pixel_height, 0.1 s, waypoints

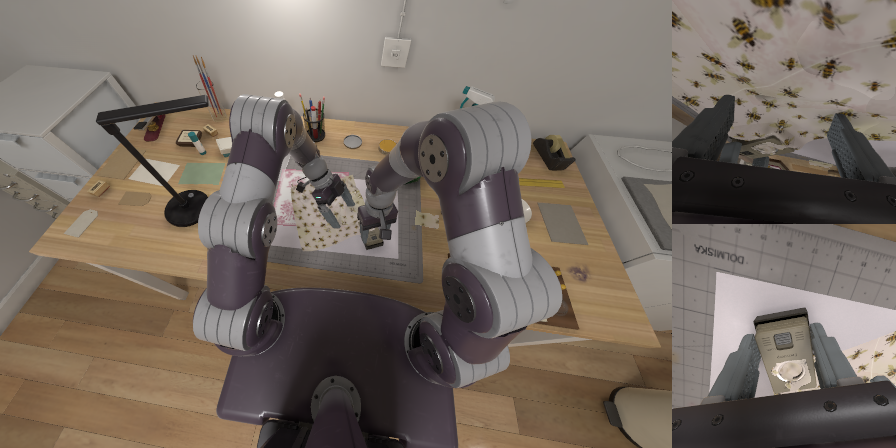R 113 641 329, 4 99 -12, -96 0 -27, 52. L 22 661 418, 47 81 -36, 47 12 87, 94. Base. Camera 689, 0 87 50, 100 0 0

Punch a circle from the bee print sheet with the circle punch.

R374237049500500500490 L342213026499500500501 B500500500
